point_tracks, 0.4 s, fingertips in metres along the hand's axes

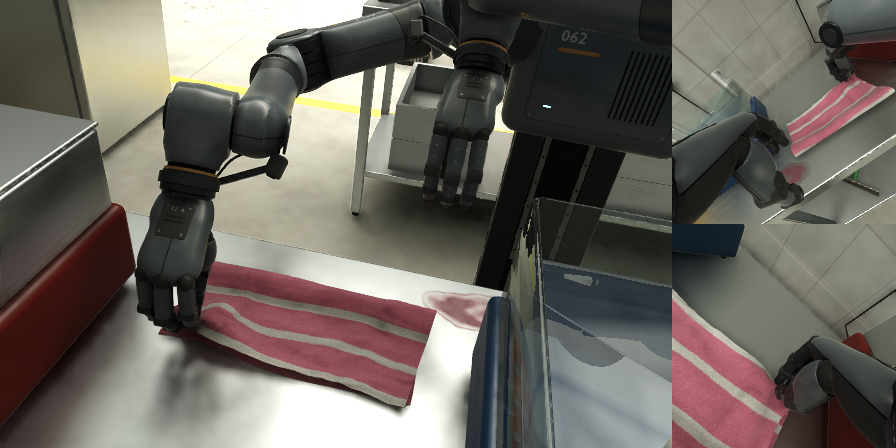R -166 103 642, -8 81 58, -19 56 -80, 0, tips 17 43 121, 24 56 124, 6 56 123, -13 53 121. L 133 -55 704, -8 85 52, 25 -49 83, 59, tips 17 -9 124, 27 -84 125, 6 -85 124, -16 -85 121. Camera 1386, 6 -81 -58
0: (181.3, 228.4, 0.572)
1: (193.5, 306.7, 0.650)
2: (186.5, 318.8, 0.634)
3 thumb: (0.017, 0.043, 0.121)
4 index: (0.024, 0.056, 0.124)
5 middle: (0.006, 0.056, 0.123)
6 ring: (-0.013, 0.053, 0.121)
10: (459.7, 85.9, 0.641)
11: (443.6, 166.5, 0.737)
12: (437.6, 193.5, 0.671)
13 thumb: (0.017, -0.009, 0.124)
14 index: (0.027, -0.084, 0.125)
15 middle: (0.006, -0.085, 0.124)
16 ring: (-0.016, -0.085, 0.121)

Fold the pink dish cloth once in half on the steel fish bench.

0: (191.2, 201.0, 0.571)
1: (202.2, 282.8, 0.649)
2: (195.5, 294.3, 0.633)
3 thumb: (0.018, 0.046, 0.120)
4 index: (0.024, 0.052, 0.123)
5 middle: (0.006, 0.055, 0.122)
6 ring: (-0.013, 0.052, 0.121)
10: (459.7, 85.8, 0.642)
11: (443.6, 166.2, 0.738)
12: (437.6, 193.3, 0.671)
13 thumb: (0.017, -0.008, 0.124)
14 index: (0.027, -0.085, 0.125)
15 middle: (0.006, -0.085, 0.125)
